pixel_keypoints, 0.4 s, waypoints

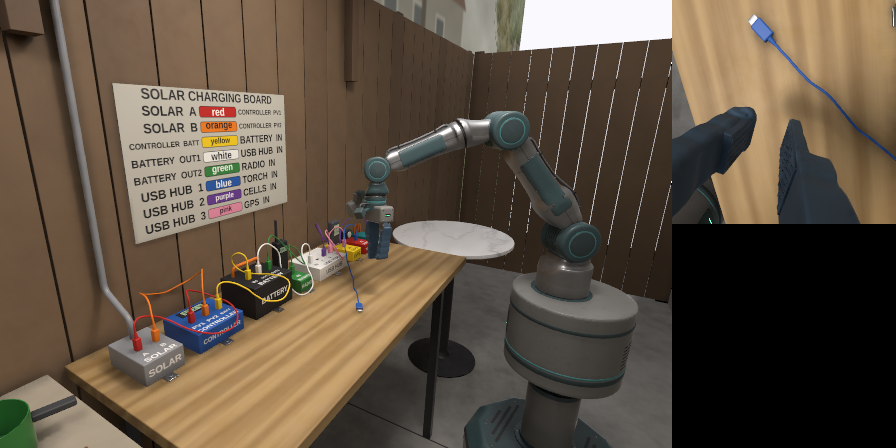R 113 91 1137, -1 99 16, -50 -14 85, 26. Base. Camera 513, 0 -96 -27

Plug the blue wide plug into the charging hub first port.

R529491468543551480532548477 B500500500
